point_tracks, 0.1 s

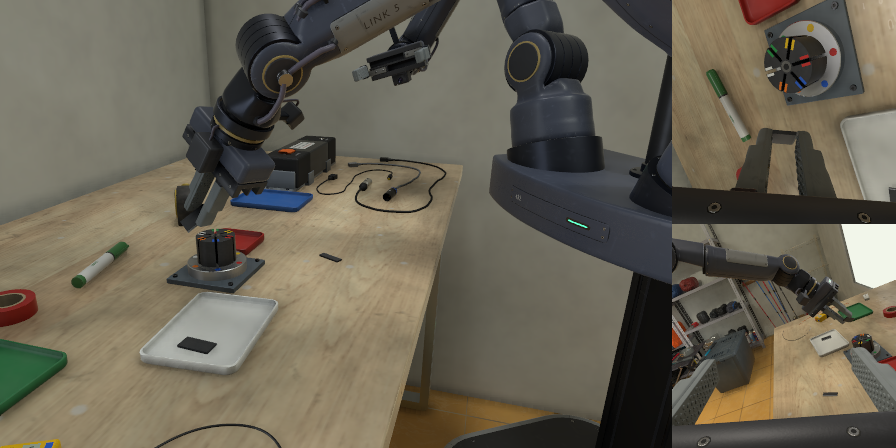R 95 -292 954, -30 38 -88, -91 17 38, 110. L -173 -19 659, -48 71 52, 62 69 -37, 19. Camera 319, 1 -94 -33
0: (398.9, 58.9, 1.059)
1: (420.5, 54.9, 0.929)
2: (354.0, 75.0, 0.979)
10: (235.1, 133.5, 0.596)
11: (207.6, 218.7, 0.652)
12: (191.7, 198.0, 0.666)

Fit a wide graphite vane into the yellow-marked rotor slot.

0: (399.0, 58.8, 1.059)
1: (420.6, 54.9, 0.929)
2: (354.1, 74.9, 0.979)
10: (237.2, 129.7, 0.599)
11: (210.6, 211.7, 0.660)
12: (194.1, 194.7, 0.668)
